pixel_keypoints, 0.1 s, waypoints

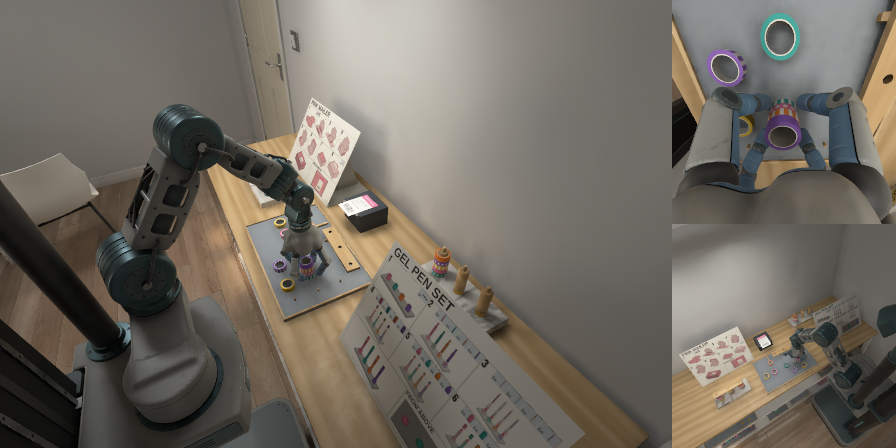R -84 127 982, 6 77 64, 93 19 -32, 54, tips 0 -36 158, 36 0 157, 0 37 157, -37 0 158. Base. Camera 757, -5 -77 -64

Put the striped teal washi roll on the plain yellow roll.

R466521506460563504481570507t500500500i499500499m500500500r500500500 B500500500
